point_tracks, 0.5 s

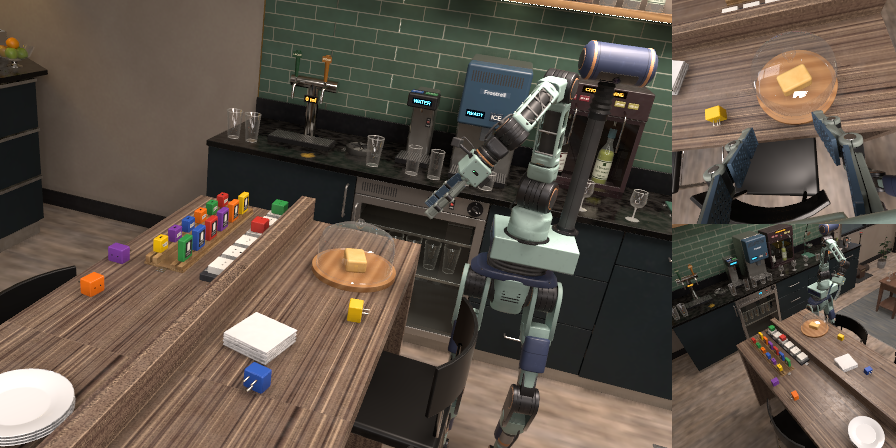R 264 -49 1714, -67 65 35, 14 -36 92, 74. Base. Camera 842, 12 -91 -39
0: (464.3, 175.1, 1.671)
1: (431.7, 210.8, 1.670)
2: (431.6, 199.3, 1.757)
base: (0.000, 0.000, 0.000)

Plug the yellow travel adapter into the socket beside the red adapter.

0: (453.3, 180.3, 1.629)
1: (419.9, 216.9, 1.628)
2: (420.3, 204.8, 1.715)
